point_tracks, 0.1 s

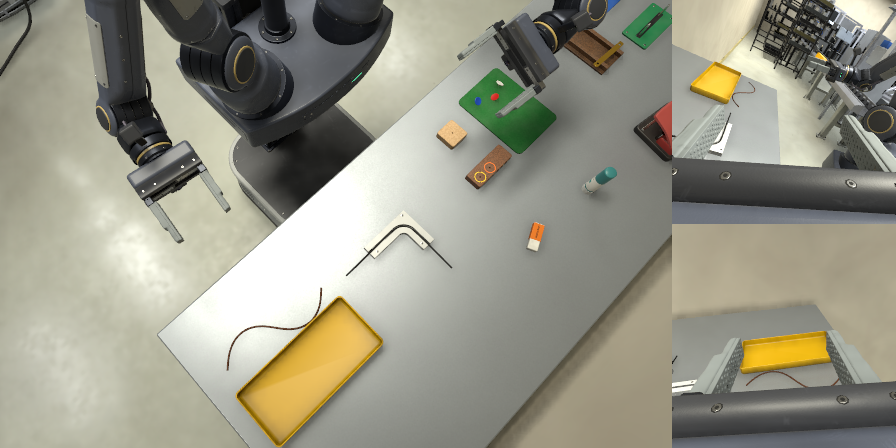R -219 -7 754, 59 80 -9, -80 57 -20, 79. L 258 -244 804, -78 61 -11, -60 -79 -14, 110. Camera 1814, -1 -29 -96
0: (158.5, 160.5, 0.765)
1: (225.4, 202.0, 0.764)
2: (173.2, 236.3, 0.744)
10: (535.4, 42.2, 0.817)
11: (463.2, 50.0, 0.795)
12: (504.6, 112.7, 0.814)

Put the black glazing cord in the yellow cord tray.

0: (167.1, 169.4, 0.754)
1: (228.9, 215.9, 0.767)
2: (199.9, 238.2, 0.754)
10: (535.4, 42.3, 0.817)
11: (463.3, 50.1, 0.795)
12: (504.7, 112.8, 0.814)
